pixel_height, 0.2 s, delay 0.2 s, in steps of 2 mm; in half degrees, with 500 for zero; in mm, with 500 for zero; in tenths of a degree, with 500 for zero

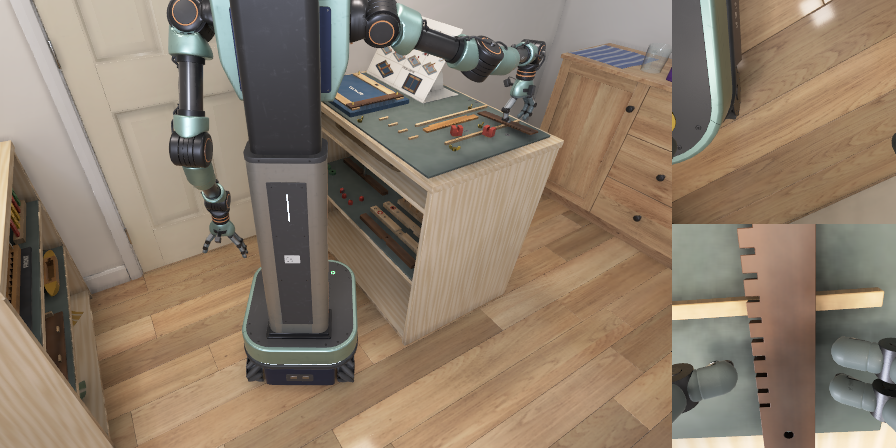R 647 637 1397, 3 100 -7, 88 1 48, 50, tips 0 -34 131, 12 33 132, -12 33 132. L -411 1050 1150, -6 100 0, -100 -6 3, 126, tips 0 75 145, 12 -74 147, -12 -74 147. Base. Camera 1480, 0 62 78, 100 0 0

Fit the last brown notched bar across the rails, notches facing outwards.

R512125411500500500500t500500501i500500500m500500500 L224250215500500500500 B500500500
